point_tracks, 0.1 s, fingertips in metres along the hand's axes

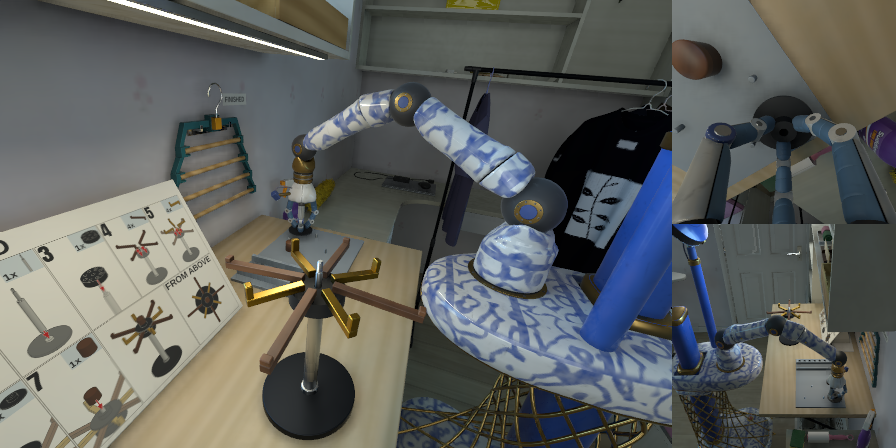R -114 4 1003, -9 90 43, -6 -43 90, 24, tips 0 -20 146, 17 9 146, -17 9 146. Base. Camera 1316, 9 -91 -41
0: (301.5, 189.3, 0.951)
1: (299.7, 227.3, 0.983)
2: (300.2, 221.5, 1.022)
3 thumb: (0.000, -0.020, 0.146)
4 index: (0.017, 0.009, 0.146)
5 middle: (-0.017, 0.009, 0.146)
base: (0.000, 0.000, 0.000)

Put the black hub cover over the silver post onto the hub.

0: (301.8, 184.2, 0.945)
1: (300.0, 221.6, 0.983)
2: (300.4, 217.8, 1.009)
3 thumb: (0.000, -0.012, 0.143)
4 index: (0.005, 0.003, 0.140)
5 middle: (-0.005, 0.003, 0.140)
